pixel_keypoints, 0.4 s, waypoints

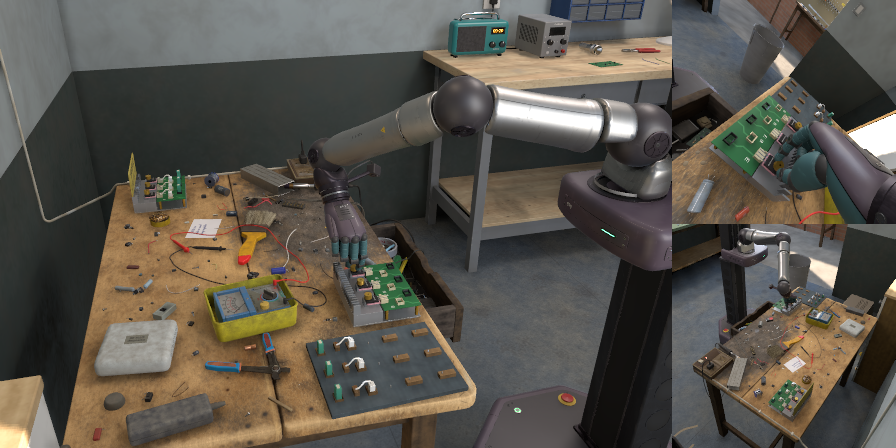R 37 85 1264, 1 89 46, 37 42 -83, 0, tips 9 38 125, 23 58 126, 7 45 70, -10 42 62, -22 41 56. Base. Camera 714, -1 -89 -46

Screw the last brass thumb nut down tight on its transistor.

R516482500514554500518561500t511512496i496489496m500500499r500500500l501500499 B500500500
